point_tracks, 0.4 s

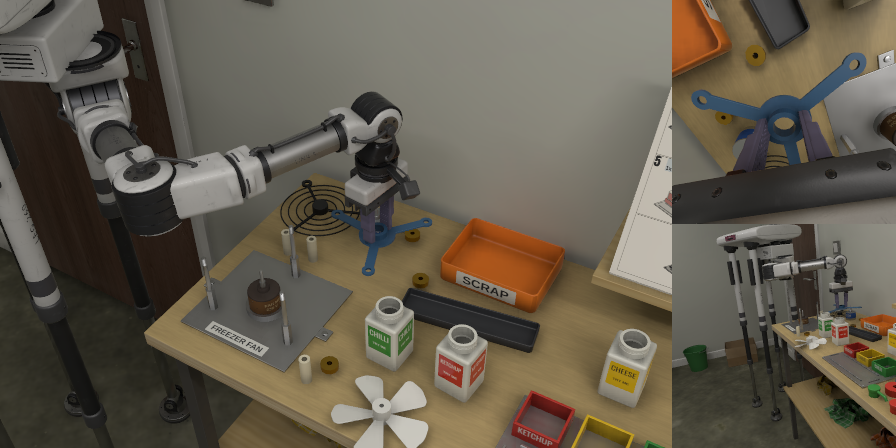R 72 8 1370, 5 77 64, -66 50 -56, 35. Base. Camera 998, -5 -76 -64
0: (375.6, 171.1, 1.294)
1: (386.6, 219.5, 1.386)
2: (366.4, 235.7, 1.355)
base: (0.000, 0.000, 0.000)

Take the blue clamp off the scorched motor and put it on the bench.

0: (375.9, 205.6, 1.340)
1: (384.8, 251.7, 1.429)
2: (368.7, 265.1, 1.404)
